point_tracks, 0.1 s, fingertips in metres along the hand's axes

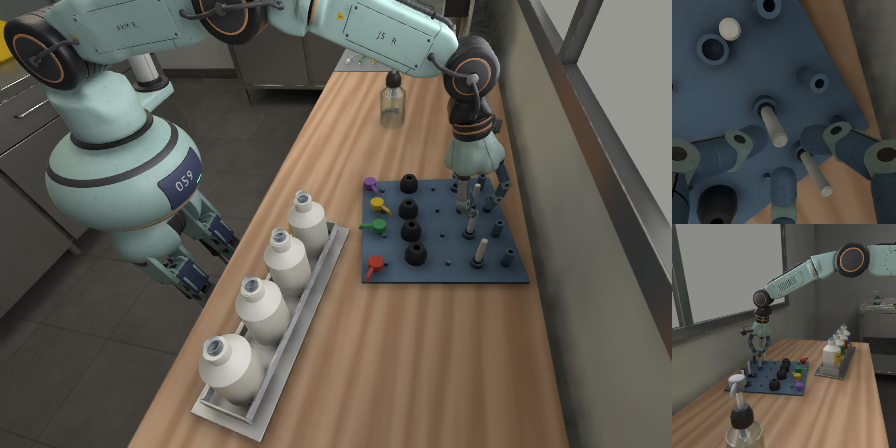R 268 -38 621, 30 74 60, 31 52 -80, 25, tips 0 -21 147, 18 10 147, -18 10 146. Base. Camera 556, -10 -67 -73
0: (472.2, 147.5, 0.550)
1: (467.9, 197.5, 0.640)
2: (483.5, 208.7, 0.603)
3 thumb: (0.000, -0.021, 0.147)
4 index: (0.018, 0.010, 0.147)
5 middle: (-0.018, 0.010, 0.146)
base: (0.000, 0.000, 0.000)

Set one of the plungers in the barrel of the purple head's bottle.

0: (470.7, 156.9, 0.563)
1: (468.5, 205.8, 0.649)
2: (480.5, 214.8, 0.620)
3 thumb: (0.000, -0.016, 0.147)
4 index: (0.014, 0.008, 0.147)
5 middle: (-0.014, 0.008, 0.146)
